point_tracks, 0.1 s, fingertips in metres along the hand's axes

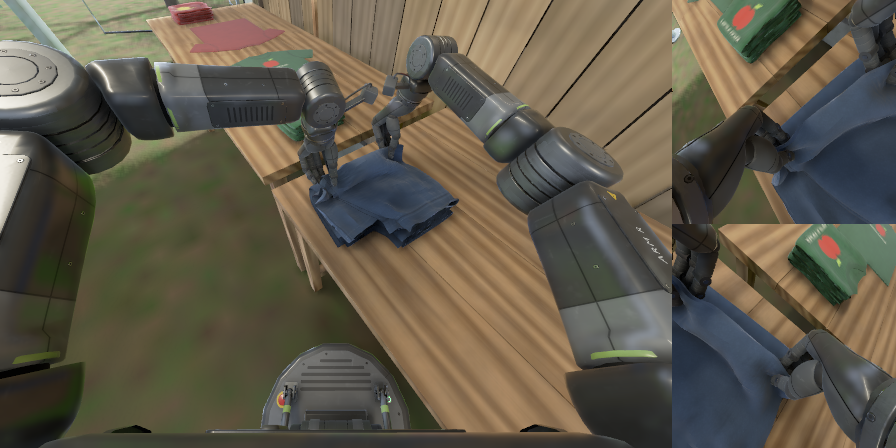R 140 -197 612, 17 79 59, -63 -37 68, 2, tips 19 33 125, 22 52 126, 3 48 126, -13 47 121, -28 49 110. L -11 -112 555, 24 75 61, 41 50 -76, 2, tips 15 -35 125, 22 -53 126, 2 -51 127, -13 -48 122, -28 -49 109. Base. Head 0 47. Camera 1264, 0 -56 -83
0: (384.4, 102.1, 0.541)
1: (389.4, 151.4, 0.604)
2: (383.0, 150.2, 0.619)
3 thumb: (0.019, 0.033, 0.125)
4 index: (0.022, 0.052, 0.126)
5 middle: (0.003, 0.048, 0.126)
6 ring: (-0.013, 0.047, 0.121)
7 little: (-0.028, 0.049, 0.110)
10: (316.8, 128.8, 0.481)
11: (332.5, 179.3, 0.547)
12: (329.0, 176.2, 0.564)
13 thumb: (0.015, -0.035, 0.125)
14 index: (0.022, -0.053, 0.126)
15 middle: (0.002, -0.051, 0.127)
16 ring: (-0.013, -0.048, 0.122)
17 little: (-0.028, -0.049, 0.109)
base: (0.000, 0.000, 0.000)
head: (-0.001, 0.822)

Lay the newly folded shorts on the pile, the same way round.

0: (379.7, 105.5, 0.559)
1: (385.7, 153.0, 0.621)
2: (380.1, 152.0, 0.635)
3 thumb: (0.021, 0.074, 0.104)
4 index: (0.018, 0.026, 0.113)
5 middle: (0.006, 0.035, 0.119)
10: (314.6, 132.0, 0.500)
11: (330.2, 180.6, 0.564)
12: (327.1, 178.0, 0.580)
13 thumb: (0.021, -0.078, 0.102)
14 index: (0.019, -0.028, 0.114)
15 middle: (0.005, -0.036, 0.119)
16 ring: (-0.013, -0.048, 0.121)
17 little: (-0.028, -0.050, 0.109)
head: (0.001, 0.821)
